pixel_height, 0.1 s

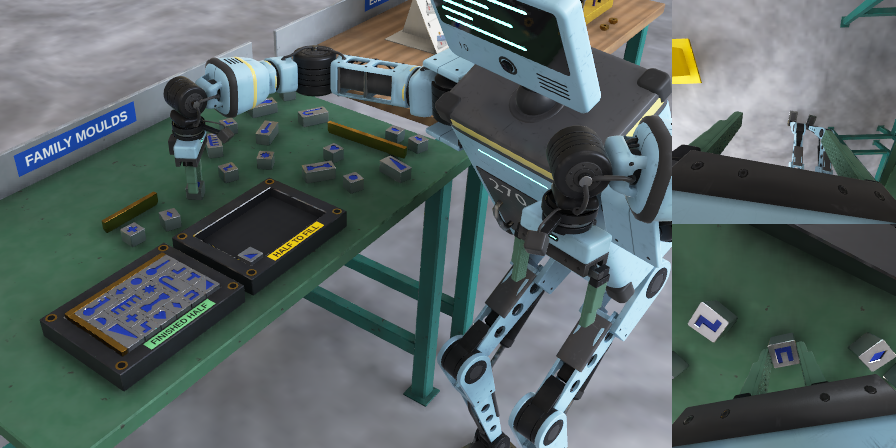R -311 961 1535, 0 100 1, -6 0 -100, 35. L 296 721 866, 0 100 0, -60 0 80, 110. Base. Camera 997, 0 57 82, 100 0 0

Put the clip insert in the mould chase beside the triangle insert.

R194180040500500500465 B500500500
